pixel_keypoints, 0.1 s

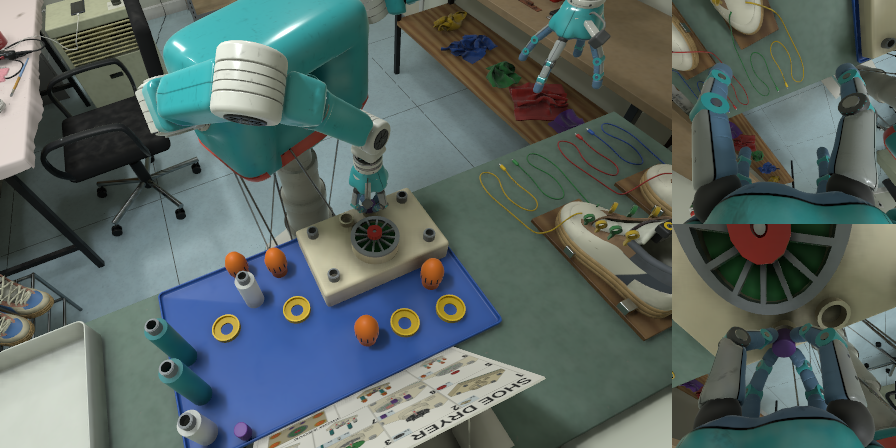R 78 -47 949, 9 59 80, -66 -57 50, 22, tips 0 -18 122, 18 0 122, 0 18 123, -18 0 123. L 424 -296 784, 9 60 80, -71 60 -37, 126, tips 0 73 123, 73 0 123, 0 -73 123, -73 0 123. Base. Camera 1631, -9 -60 -80

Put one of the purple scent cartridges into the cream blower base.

R531413498540476496525459500t500497499i503500499m500502499r498500499 L745171500 B500500500
